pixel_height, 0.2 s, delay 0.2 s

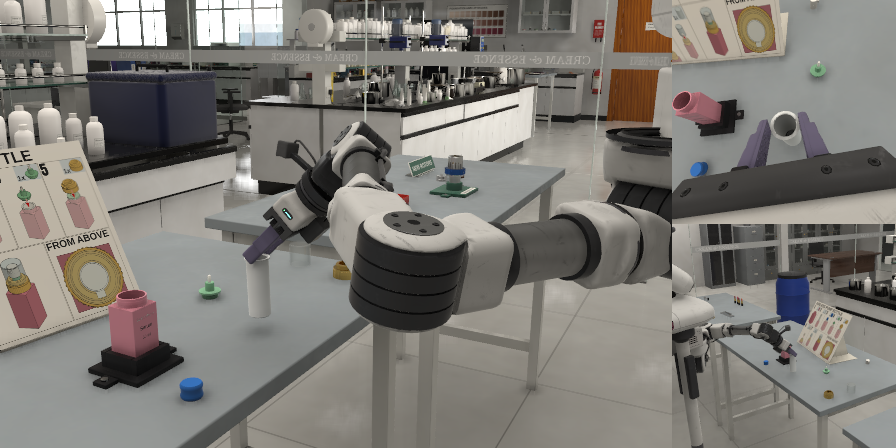R -112 298 1004, -65 70 28, 41 1 91, 37. Base. Camera 428, 0 25 97, 100 0 0

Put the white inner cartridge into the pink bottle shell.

R221220189500479499490
